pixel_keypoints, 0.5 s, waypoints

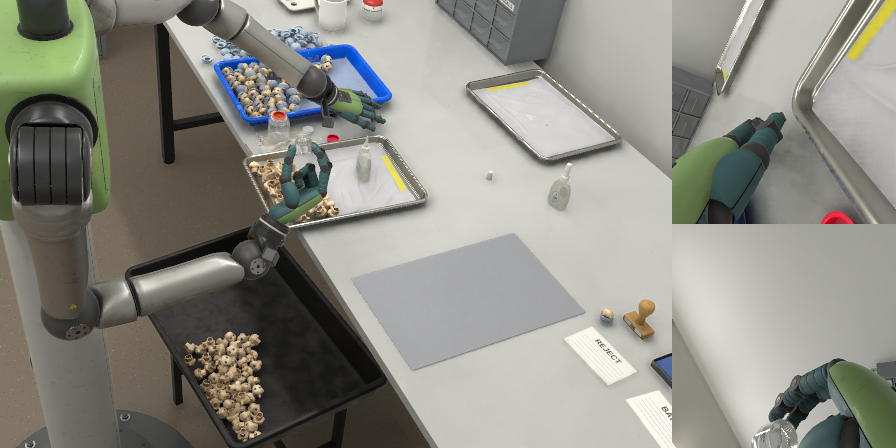R -58 -131 1545, -4 -98 -21, 97 -9 24, 24, tips 15 26 125, 24 65 125, 6 66 126, -10 43 56, -22 42 51. L 20 -242 2160, -13 47 87, -96 17 -24, 17, tips 55 -104 75, 27 -143 97, 4 -128 120, -18 -145 98, -40 -122 86. Camera 1233, 8 -75 -65

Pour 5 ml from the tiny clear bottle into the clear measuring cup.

R470488500459391501475389499t501517495i498492498m500490496r500499500l500500500 L507315491489361489506358491t500500500i500500501m501500501r500501500l499501501
